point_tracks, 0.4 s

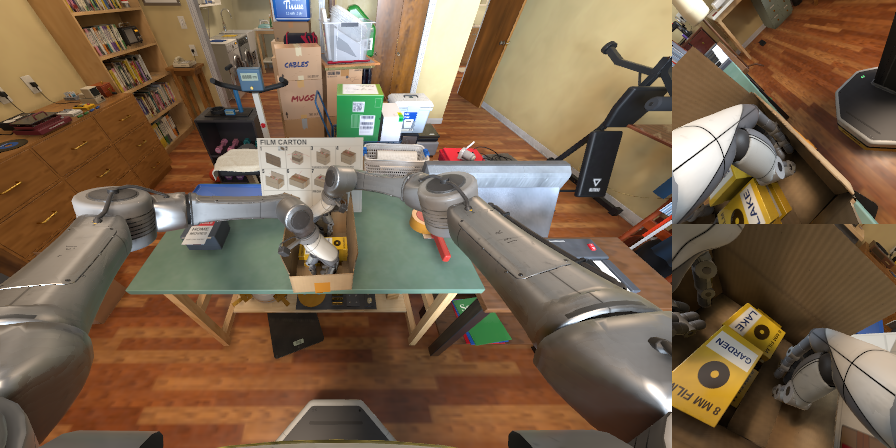R -39 33 829, 26 67 70, -97 20 17, 10, tips 16 37 135, 25 64 136, 6 63 135, -11 66 131. L -55 153 708, -25 65 72, -95 -30 -6, 10, tips 16 -38 134, 25 -64 136, 6 -63 136, -11 -64 131. Base. Head 0 46. Camera 1466, 0 -69 -72
0: (313.8, 208.9, 0.745)
1: (328.2, 231.2, 0.827)
2: (320.4, 232.8, 0.832)
3: (0.016, 0.037, 0.135)
4: (0.025, 0.064, 0.136)
5: (0.006, 0.063, 0.135)
6: (-0.011, 0.066, 0.131)
10: (326.1, 250.3, 0.622)
11: (312.9, 270.2, 0.708)
12: (322.0, 273.0, 0.709)
13: (0.016, -0.038, 0.134)
14: (0.025, -0.064, 0.136)
15: (0.006, -0.063, 0.136)
16: (-0.011, -0.064, 0.131)
base: (0.000, 0.000, 0.000)
head: (-0.001, 0.798)

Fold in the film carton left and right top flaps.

0: (314.0, 200.6, 0.691)
1: (328.5, 225.7, 0.774)
2: (319.9, 227.2, 0.778)
3: (0.016, 0.036, 0.135)
4: (0.025, 0.063, 0.136)
5: (0.006, 0.064, 0.136)
6: (-0.011, 0.066, 0.132)
10: (324.2, 231.7, 0.598)
11: (312.1, 254.9, 0.685)
12: (321.8, 257.7, 0.686)
13: (0.016, -0.038, 0.135)
14: (0.026, -0.066, 0.136)
15: (0.006, -0.063, 0.135)
